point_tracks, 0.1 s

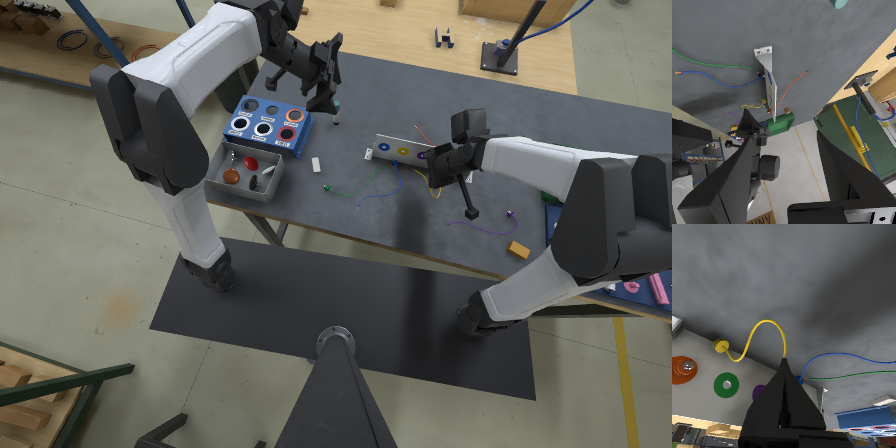R 273 -111 712, -15 -6 99, -94 33 -12, 0. L -4 -304 592, 79 15 59, 12 -99 9, 75. Camera 680, 0 -36 -93
0: (456.9, 179.6, 0.593)
1: (433.4, 183.3, 0.713)
2: (427.2, 185.5, 0.710)
10: (287.9, 69.8, 0.521)
11: (335.8, 76.9, 0.596)
12: (331.1, 114.5, 0.587)

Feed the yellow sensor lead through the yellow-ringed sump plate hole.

0: (452.5, 177.6, 0.598)
1: (427.1, 181.4, 0.717)
2: (421.4, 184.3, 0.714)
10: (287.9, 69.8, 0.521)
11: (335.9, 77.0, 0.596)
12: (331.1, 114.5, 0.587)
